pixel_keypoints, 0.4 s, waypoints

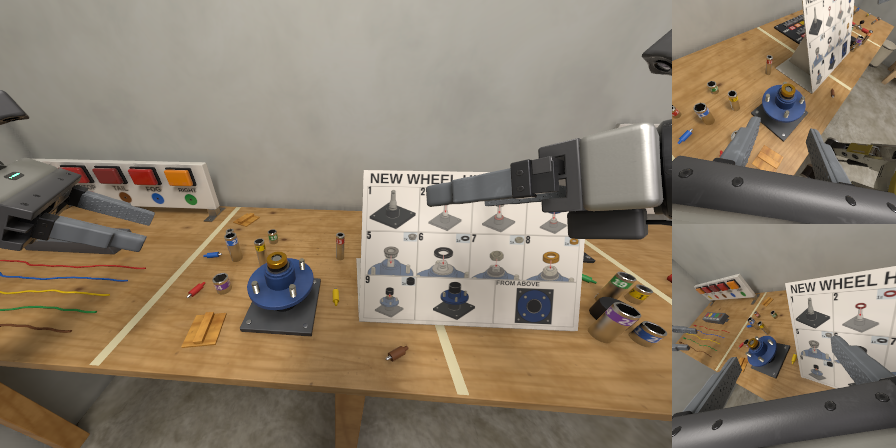R 152 -31 250, -54 3 84, 84 -5 54, 110. L -266 5 300, 71 33 63, 45 48 -75, 57. Base. Camera 1271, 0 -84 -54

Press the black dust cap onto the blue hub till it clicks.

R822420498 L153449500 B500500577
